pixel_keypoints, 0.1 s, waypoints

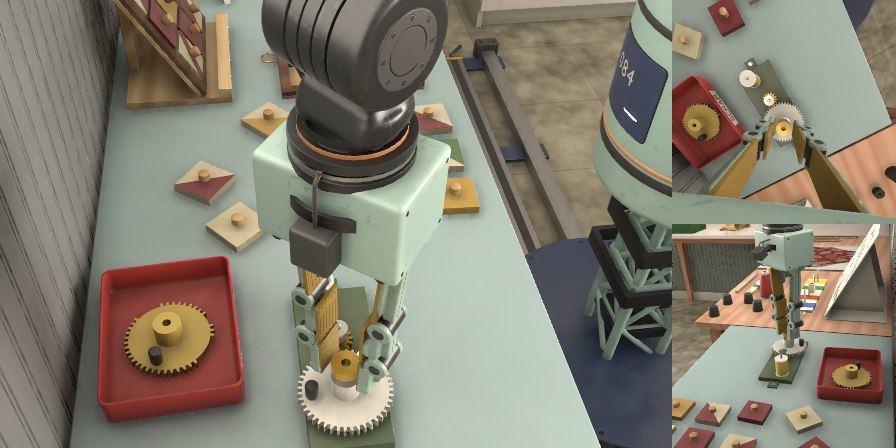R 10 118 727, 0 71 70, 87 35 -35, 35. Camera 673, 1 -71 -70

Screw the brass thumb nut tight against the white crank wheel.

R513560500477686491542699509
